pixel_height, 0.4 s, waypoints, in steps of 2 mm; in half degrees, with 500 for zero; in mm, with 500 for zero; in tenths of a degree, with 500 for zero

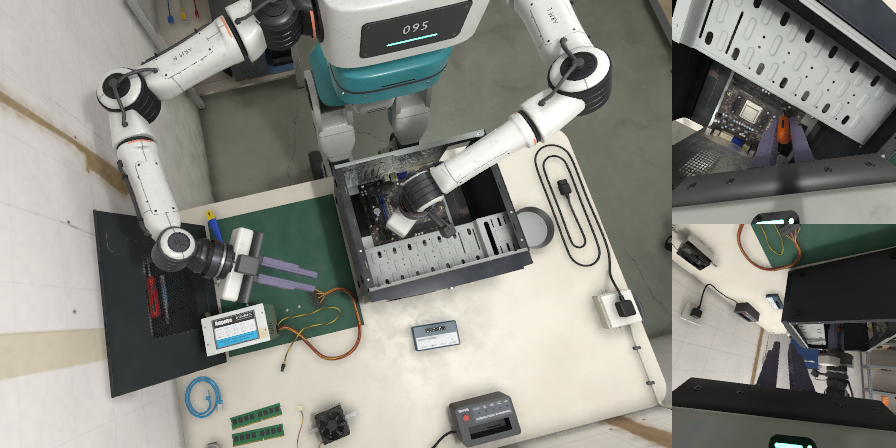R -63 782 64, 83 53 -16, 19 0 98, 16. L 153 948 220, 0 100 0, -60 0 -80, 20. Base. Camera 1802, -1 97 22, 100 1 0

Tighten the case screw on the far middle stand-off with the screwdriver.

R307280510 L400222427500406500480 B500500500
